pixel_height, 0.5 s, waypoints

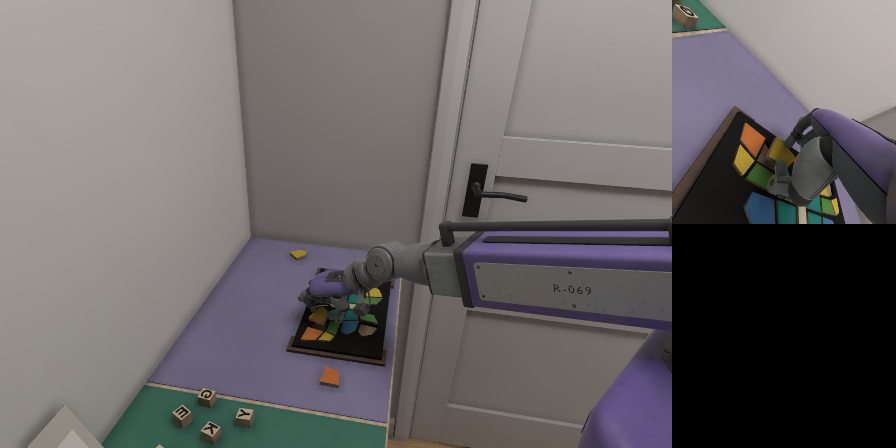R -16 619 739, -8 98 19, -92 -14 37, 5, tips 17 29 104, 18 66 105, 7 33 70, -8 29 65, -17 31 57. Base. Camera 650, 1 47 88, 100 -2 0

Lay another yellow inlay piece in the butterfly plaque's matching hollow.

R321318021500500500495t500506498i501494497m500500500r500500499l501499502 B500500500
